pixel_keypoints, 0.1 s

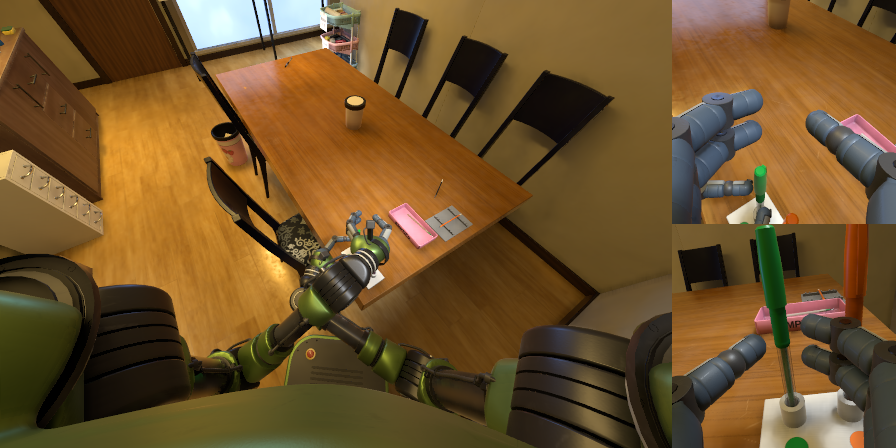R 57 67 729, 84 -47 28, 55 72 -42, 23, tips 0 -21 145, 12 20 147, -12 19 146. L 85 -14 609, 5 -63 77, 100 4 -3, 29, tips 0 24 146, 12 -22 147, -12 -22 147. Base. Camera 741, 0 -54 -84

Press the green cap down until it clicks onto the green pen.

R477564490505526494514544488t500498500i500501500m500502500 L534533475541486478520485479t500505500i500495500m500495500 B500500500
